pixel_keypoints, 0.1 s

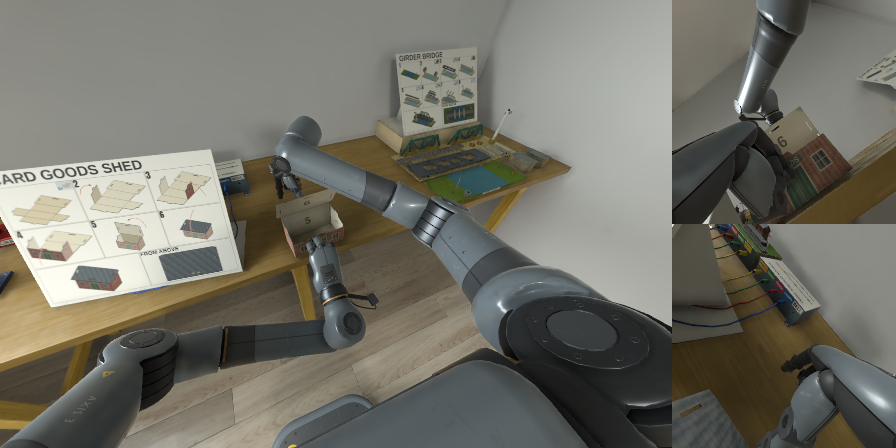R -133 -78 685, 13 78 61, -68 -38 63, 63, tips 18 -6 122, 29 102 125, 6 44 75, -13 40 67. L -43 55 607, -32 -34 88, 15 90 40, 0, tips 24 -44 81, 23 -46 123, 6 -43 75, -13 -40 67. Base. Head -21 46. Camera 519, 0 -69 -72

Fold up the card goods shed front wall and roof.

R447401514462461531451450509t499515501i499490501m500500500r500500500 L499568497485537496484528495t500500499i500500501m500500500r500500500 B500500500 E501500
